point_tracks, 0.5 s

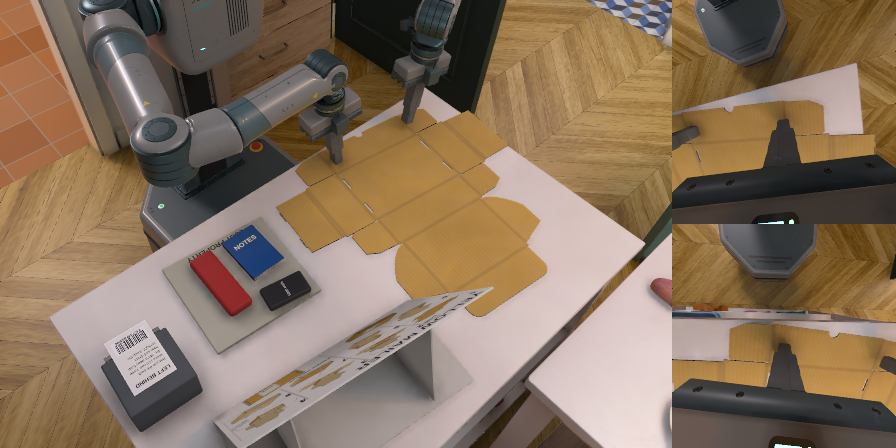R 1 -152 1370, 8 53 84, 81 -53 25, 0. L 170 -254 1432, -12 65 75, 81 -38 46, 0. Base. Camera 1021, 3 -60 -80
0: (330.5, 120.3, 1.269)
1: (331.7, 158.2, 1.368)
2: (338.9, 153.8, 1.373)
10: (418.3, 73.8, 1.342)
11: (410.0, 114.7, 1.437)
12: (403.7, 117.2, 1.427)
base: (0.000, 0.000, 0.000)

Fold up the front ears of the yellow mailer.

0: (330.5, 120.5, 1.270)
1: (331.6, 158.3, 1.369)
2: (338.8, 153.9, 1.374)
10: (443.5, 66.2, 1.382)
11: (437.4, 104.5, 1.481)
12: (431.2, 107.5, 1.474)
